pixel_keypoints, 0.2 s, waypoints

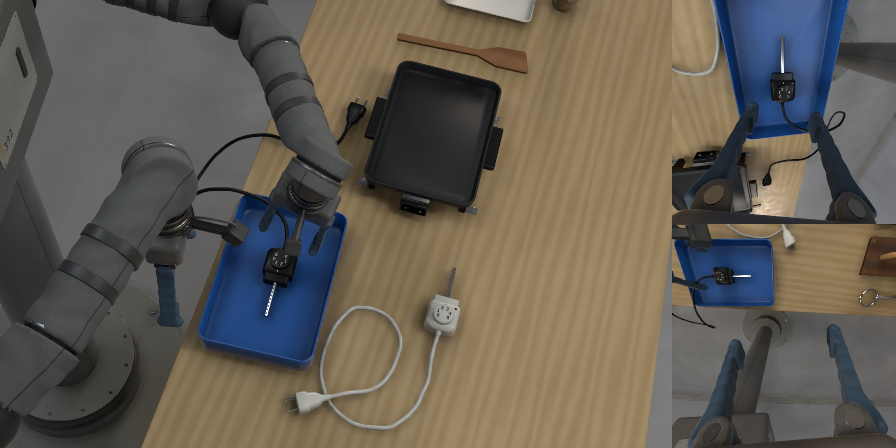R -222 71 1399, -5 51 86, -6 86 -51, 124. L -75 15 1679, -20 38 90, -90 -43 -2, 76. Camera 1597, 5 -51 -86

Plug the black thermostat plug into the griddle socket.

R334510500348508500334644500 L469493520428522516481548520
